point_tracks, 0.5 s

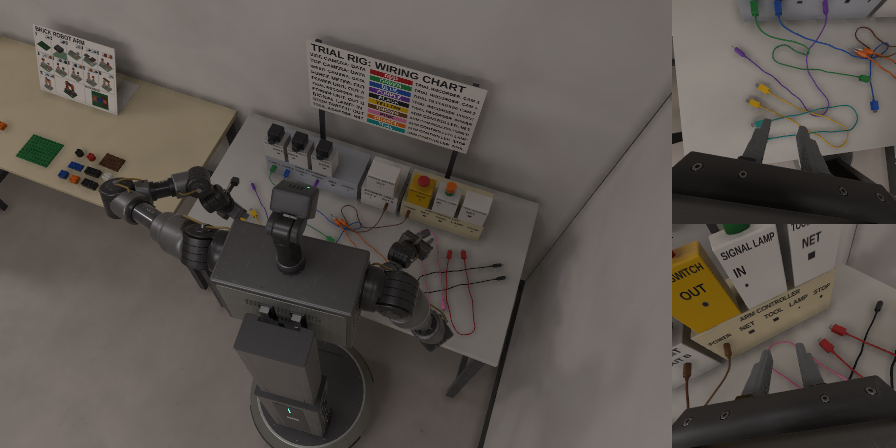R 328 50 1960, 53 -26 81, 76 57 -32, 33. L -339 -42 1920, 25 19 95, 76 56 -31, 36. Base. Camera 1874, -1 -48 -88
0: (411.3, 246.4, 1.863)
1: (419.2, 232.5, 1.968)
2: (430.9, 240.9, 1.951)
10: (225.2, 203.8, 1.807)
11: (245.8, 215.6, 1.912)
12: (234.6, 206.8, 1.929)
base: (0.000, 0.000, 0.000)

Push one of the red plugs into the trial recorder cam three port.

0: (410.9, 245.9, 1.863)
1: (418.8, 232.1, 1.968)
2: (430.5, 240.4, 1.952)
10: (224.8, 204.0, 1.807)
11: (245.5, 215.8, 1.912)
12: (234.3, 207.0, 1.929)
base: (0.000, 0.000, -0.117)
